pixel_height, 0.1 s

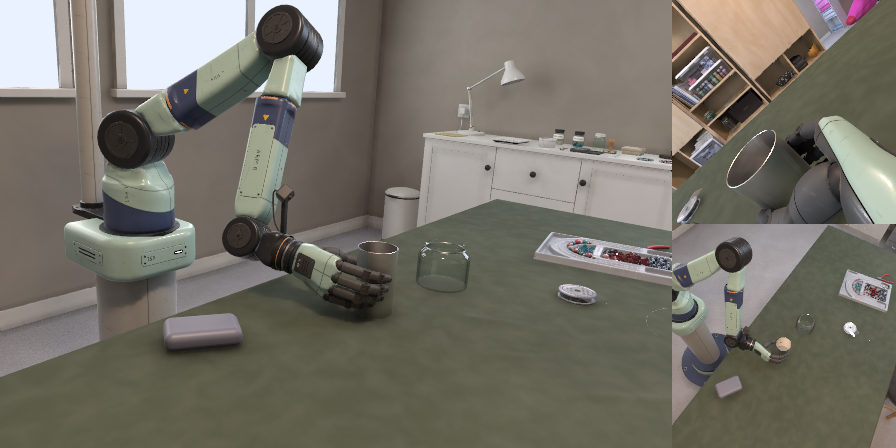R 87 329 912, 95 21 22, 23 0 -97, 62, tips 16 7 125, 21 83 125, 4 84 126, -13 84 121, -27 81 109. Camera 398, 2 26 97, 100 -6 0

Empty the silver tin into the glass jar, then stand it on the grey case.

R375273069500500500484t501527497i500489499m500496499r501497500l500500500
